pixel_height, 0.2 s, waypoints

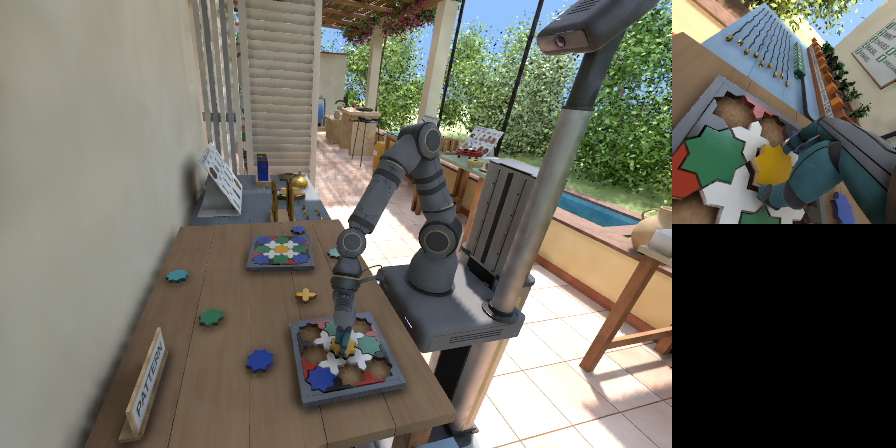R 51 520 488, 0 100 0, -16 0 -99, 28, tips 13 12 104, 12 67 105, 5 38 53. Base. Camera 561, 3 43 90, 100 -7 0

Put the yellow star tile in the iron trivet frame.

R342343035501499500485t501509499i501492499m500500500 B500501500
